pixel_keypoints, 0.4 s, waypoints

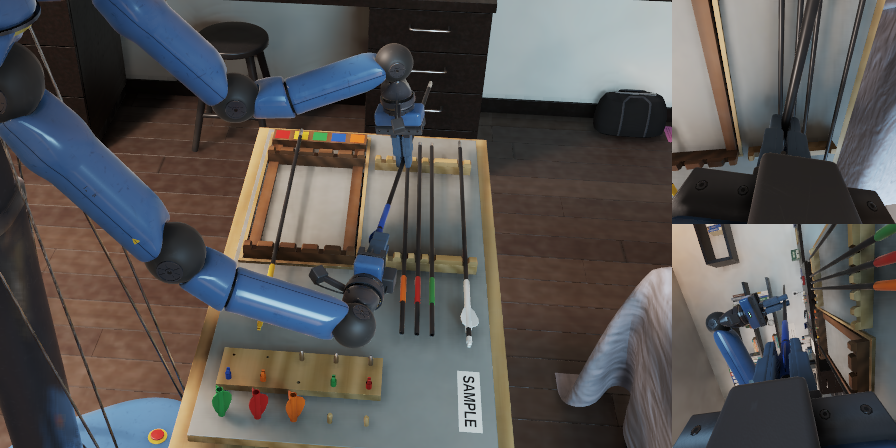R 82 37 1686, 24 -59 77, -1 79 61, 16. L 143 -136 1913, 13 81 57, 96 4 -27, 8. Base. Camera 1229, 1 -79 -61

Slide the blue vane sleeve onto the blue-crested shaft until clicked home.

R532574514546508516546520510 L561328500571403500562402499 B500500500
